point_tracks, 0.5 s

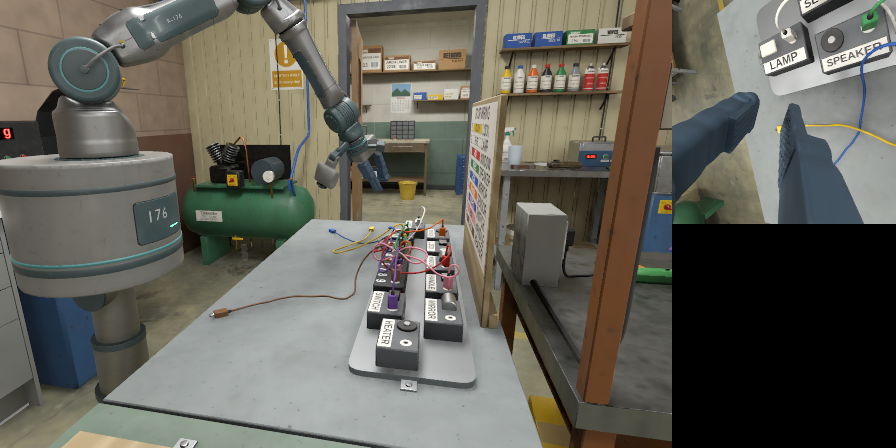R 128 -117 1234, 46 73 51, -60 67 -43, 25. Base. Camera 1237, -2 -97 -25
0: (360.2, 152.6, 1.173)
1: (380.9, 180.2, 1.243)
2: (372.7, 189.4, 1.224)
base: (0.000, 0.000, 0.000)

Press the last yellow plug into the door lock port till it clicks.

0: (357.6, 156.9, 1.187)
1: (371.3, 182.1, 1.278)
2: (373.6, 190.4, 1.244)
